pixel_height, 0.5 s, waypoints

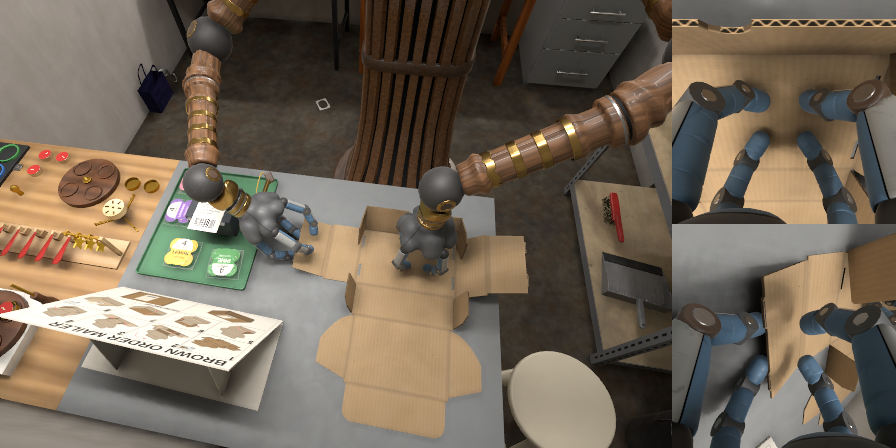R -114 828 432, 67 73 -12, 38 -48 -79, 50, tips 0 -35 179, 35 0 179, 0 35 179, -35 0 179. L 174 842 392, 1 100 -1, 82 0 57, 49, tips 0 34 179, 33 1 178, 1 -35 179, -34 0 179. Base. Camera 862, -3 86 50, 100 4 0

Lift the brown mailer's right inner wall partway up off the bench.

R331241054501500508501t500500500i500500500m500500500r501500500 L416256010501500501513t500505502i511498504m500492503r498498501 B500500500
